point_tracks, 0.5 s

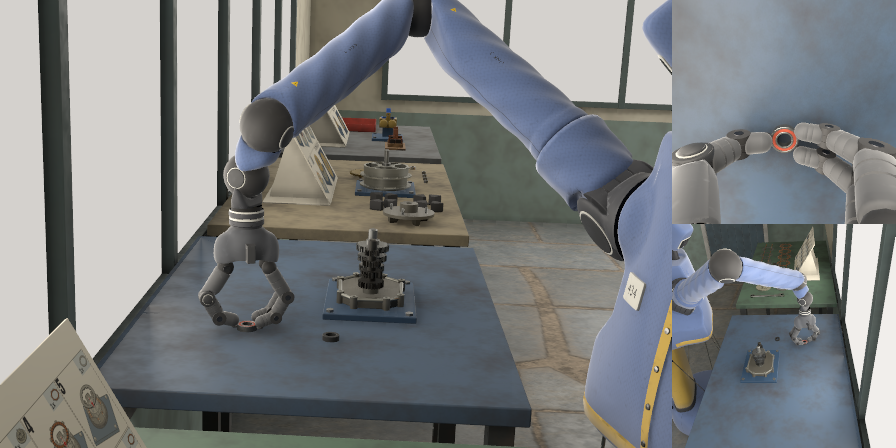R -156 175 1720, -2 98 22, 97 -4 25, 25, tips 0 -25 158, 15 21 160, -15 22 160. Base. Camera 567, 3 -97 -22
0: (245.6, 256.6, 1.694)
1: (233.0, 324.2, 1.714)
2: (258.3, 322.6, 1.725)
3: (0.000, -0.025, 0.158)
4: (0.015, 0.021, 0.160)
5: (-0.015, 0.022, 0.160)
base: (0.000, 0.000, 0.000)

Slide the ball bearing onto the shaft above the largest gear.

0: (245.3, 253.5, 1.693)
1: (236.9, 320.8, 1.715)
2: (253.7, 319.8, 1.722)
3: (0.000, -0.020, 0.156)
4: (0.015, 0.018, 0.158)
5: (-0.015, 0.017, 0.158)
